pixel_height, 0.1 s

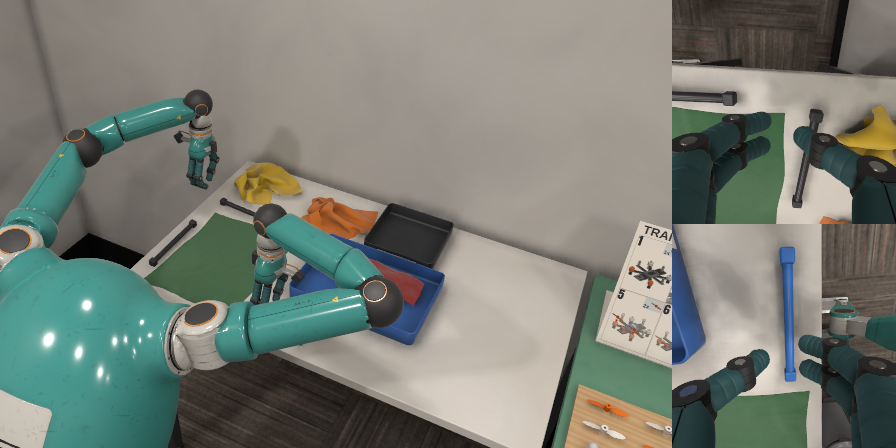R -97 1082 1022, -1 100 -4, -47 -4 -88, 24, tips 0 -21 146, 12 20 147, -12 20 147. L -309 1053 1447, 0 100 -1, 43 1 90, 18, tips 0 16 143, 12 -18 145, -12 -19 145. Base. Camera 1163, 3 64 77, 100 -5 0

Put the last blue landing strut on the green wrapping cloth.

R272306073500501500499t500500500i500500500m500500500 L218183099500503499510t500507502i500496502m500496502 B500500500
